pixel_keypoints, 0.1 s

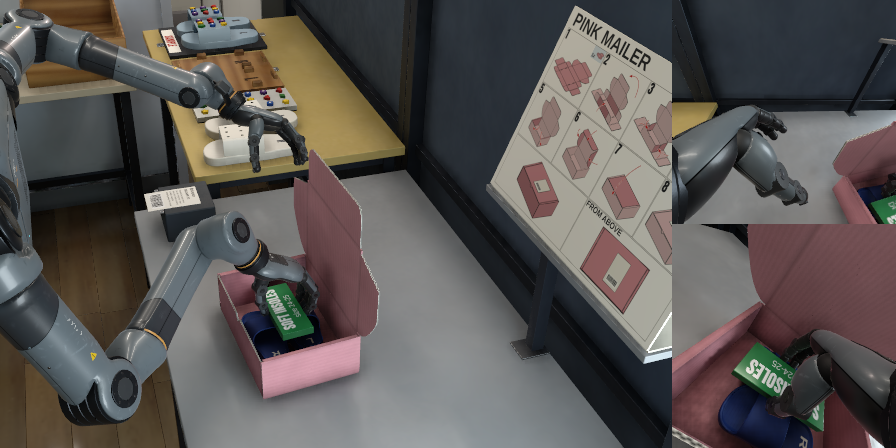R -99 150 1570, -1 84 54, 91 -22 35, 54, tips 18 12 124, 27 82 125, 6 82 124, -16 82 121. L -116 -130 1728, 27 96 -8, -89 22 -39, 86, tips 17 4 123, 28 -98 125, 6 -98 125, -17 -98 121. Base. Camera 1053, 1 -84 -55

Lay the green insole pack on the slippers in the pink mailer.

R444541501431626502460615499t502521497i499488499m500493499r500497500 L428322500420411501465398499t500500500i500499500m500499500r500500500 B500500500
